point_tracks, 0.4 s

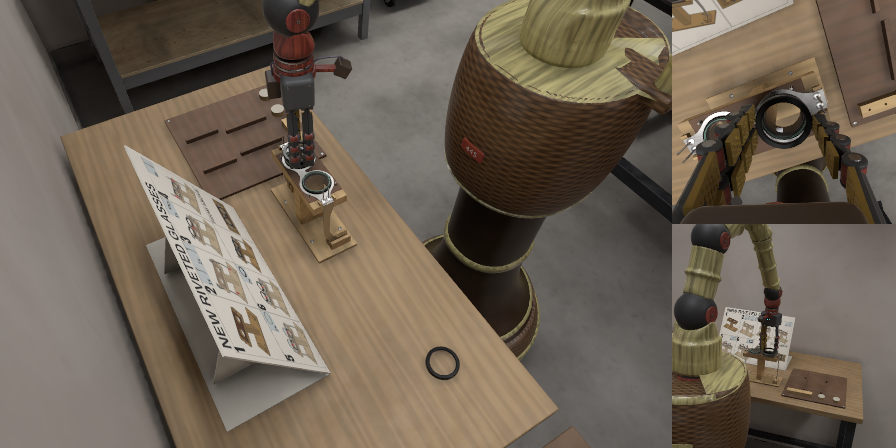R -71 -148 958, -2 60 80, -21 -79 58, 58. Base. Camera 858, 1 -60 -80
0: (294.6, 93.0, 0.862)
1: (300.9, 158.9, 0.936)
2: (294.1, 130.1, 0.981)
base: (0.000, 0.000, 0.000)

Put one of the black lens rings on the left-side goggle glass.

0: (294.6, 97.6, 0.870)
1: (300.6, 161.0, 0.946)
2: (294.3, 135.4, 0.986)
